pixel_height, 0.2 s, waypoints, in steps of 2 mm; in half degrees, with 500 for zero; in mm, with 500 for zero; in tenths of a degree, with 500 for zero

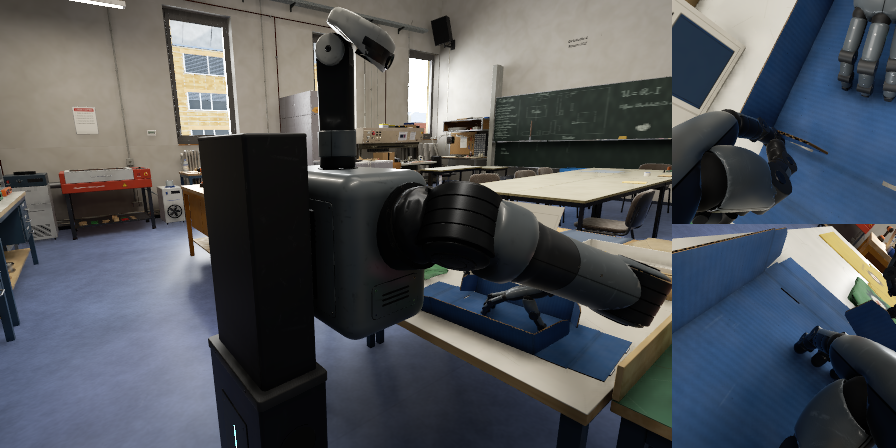R 476 493 901, -1 100 1, -66 -1 76, 96, tips 17 -37 106, 32 130 106, 6 132 107, -20 130 104. L 343 399 1091, -37 93 -6, -91 -38 -16, 0, tips 35 -77 94, 29 -110 121, 6 -40 65, -13 -37 59. Base. Camera 1292, -1 22 98, 100 2 0

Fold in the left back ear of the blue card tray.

R514327395499500501500t500501501i500500500m500494504r500500500 L453270446500500500500t500501500i500499499m500501500r500500500
